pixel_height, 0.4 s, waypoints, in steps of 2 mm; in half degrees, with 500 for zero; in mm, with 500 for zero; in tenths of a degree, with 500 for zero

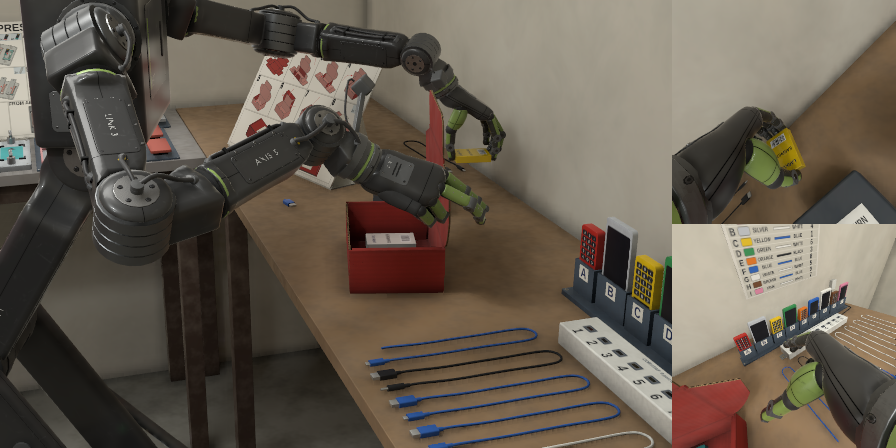R 150 483 1359, 46 71 53, 80 -8 -59, 96, tips 15 -12 123, 23 106 124, 6 107 125, -10 40 66, -22 39 59. L 264 567 1910, 0 100 0, -100 0 -8, 64, tips 15 -8 124, 21 -87 126, 4 -87 125, -12 -87 122, -27 -83 109. Base. Camera 1471, 0 35 94, 100 1 0

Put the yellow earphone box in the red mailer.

R490219485523519489499t500500500i500500500m500500500r500500500l500500500 L471152452500500500484t501476497i500514499m500506499r500502500l500500500 B500499500
